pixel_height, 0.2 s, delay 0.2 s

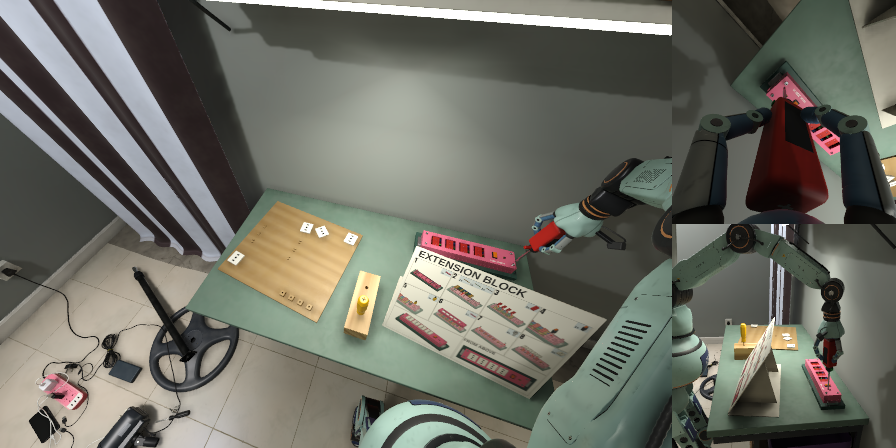R 616 585 385, 1 100 8, -100 1 0, 39, tips 0 -24 144, 24 17 146, -28 7 145. Base. Camera 804, 0 79 61, 100 0 0

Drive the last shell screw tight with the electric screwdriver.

R544241215499500500485t500514493i475488486m523491489 B500500500
